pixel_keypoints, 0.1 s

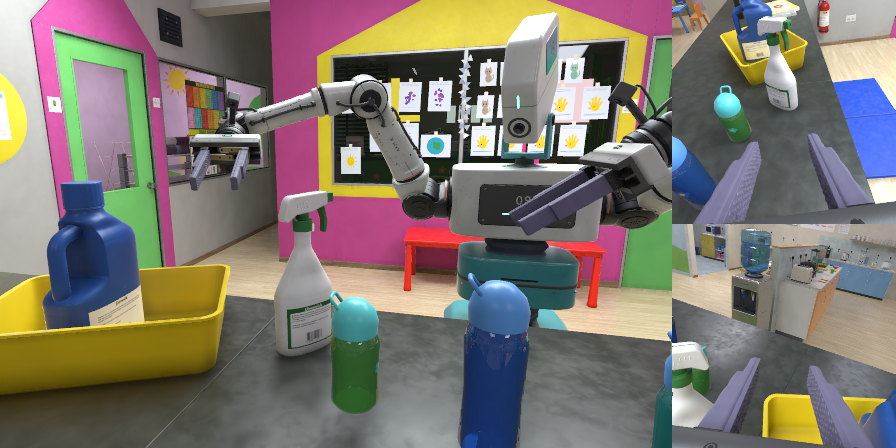R -205 -73 698, 7 53 -84, -100 1 -7, 54. L 279 -6 612, -81 52 28, 20 -20 96, 55. Camera 358, -1 -98 -21

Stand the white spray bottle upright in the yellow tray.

R400405508428441528389444503 L765425501680485500693500500
